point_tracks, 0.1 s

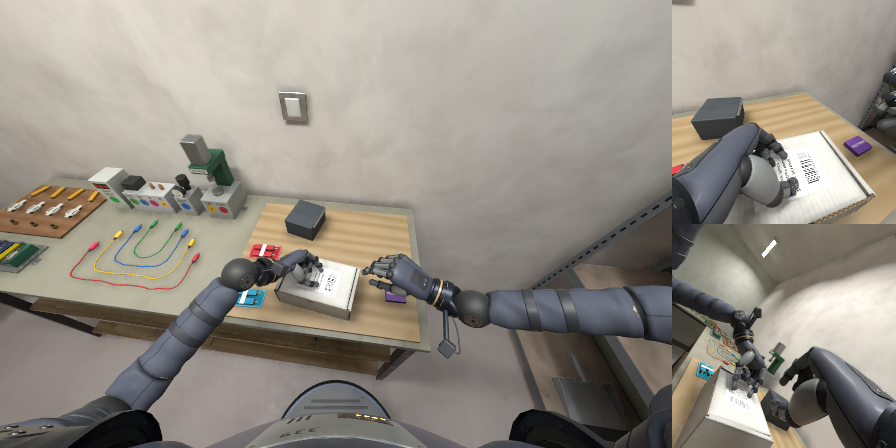R 84 131 551, -68 12 72, -56 -72 -40, 11, tips 16 28 125, 15 66 125, 6 43 74, -10 40 66, -21 39 59. L -53 149 640, 60 62 50, -26 75 -60, 17, tips 16 -25 124, 15 -70 126, 6 -44 74, -10 -41 66, -21 -39 60. Base. Head 0 49. Camera 685, 0 -66 -75
0: (414.9, 279.4, 0.464)
1: (372.3, 280.3, 0.557)
2: (366.0, 272.2, 0.545)
3: (0.016, 0.028, 0.125)
4: (0.015, 0.066, 0.125)
5: (0.006, 0.043, 0.074)
6: (-0.010, 0.040, 0.066)
7: (-0.021, 0.039, 0.059)
10: (286.5, 252.0, 0.579)
11: (314.3, 281.1, 0.629)
12: (318.4, 269.4, 0.651)
13: (0.016, -0.025, 0.124)
14: (0.015, -0.070, 0.126)
15: (0.006, -0.044, 0.074)
16: (-0.010, -0.041, 0.066)
17: (-0.021, -0.039, 0.060)
base: (0.000, 0.000, 0.000)
head: (-0.001, 0.851)

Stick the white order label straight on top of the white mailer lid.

0: (414.6, 279.2, 0.465)
1: (372.1, 280.1, 0.558)
2: (365.8, 272.2, 0.546)
3: (0.015, 0.028, 0.125)
4: (0.015, 0.065, 0.125)
5: (0.006, 0.044, 0.074)
10: (286.0, 251.2, 0.577)
11: (313.9, 280.6, 0.627)
12: (318.0, 268.9, 0.649)
13: (0.015, -0.024, 0.124)
14: (0.014, -0.070, 0.126)
15: (0.006, -0.044, 0.073)
head: (0.002, 0.850)
